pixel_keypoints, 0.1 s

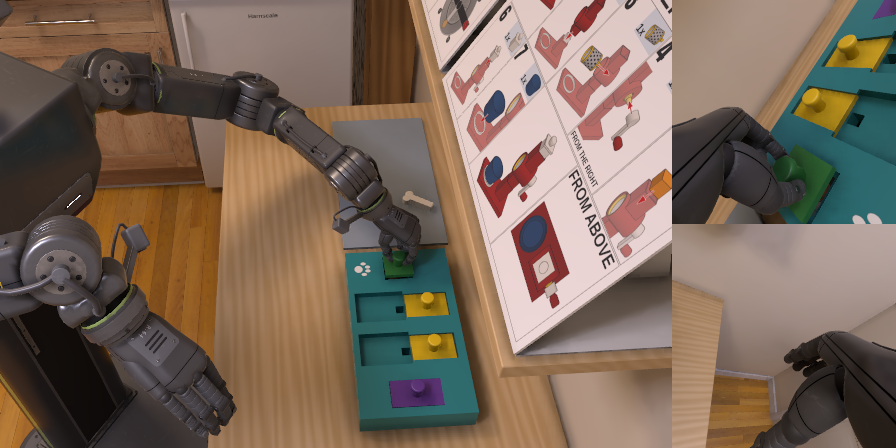R -156 174 748, 0 65 76, 87 37 -32, 81, tips 13 -10 103, 18 89 104, 3 90 105, -11 90 102, -24 88 86. L 116 64 1292, 2 66 75, -95 -23 23, 7, tips 14 -25 104, 13 -51 105, 5 -37 56, -8 -35 50, -18 -34 45. Base. Camera 1093, 0 -65 -76

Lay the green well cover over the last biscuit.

R332652500 L563488505556552504567555505t500495499i500506498m500500500r500500500l500500500 B500500500
